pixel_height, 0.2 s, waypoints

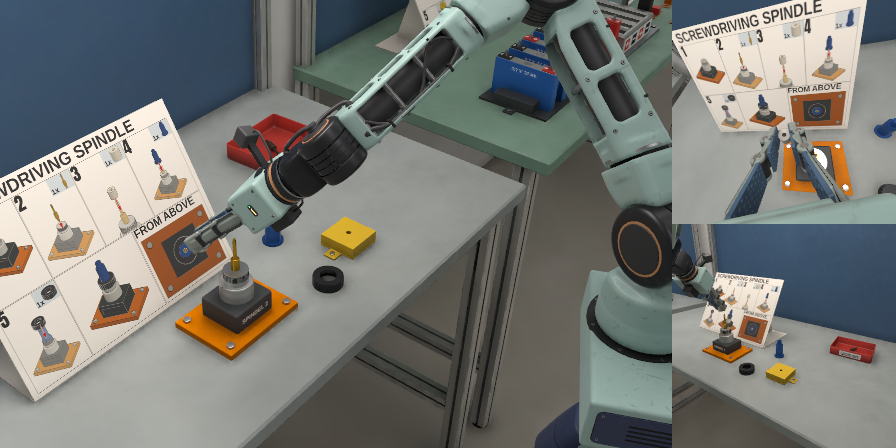R -168 797 1056, -65 71 27, 40 1 92, 18. Camera 977, 2 59 81, 100 -3 0

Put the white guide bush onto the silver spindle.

R233214196500505500482
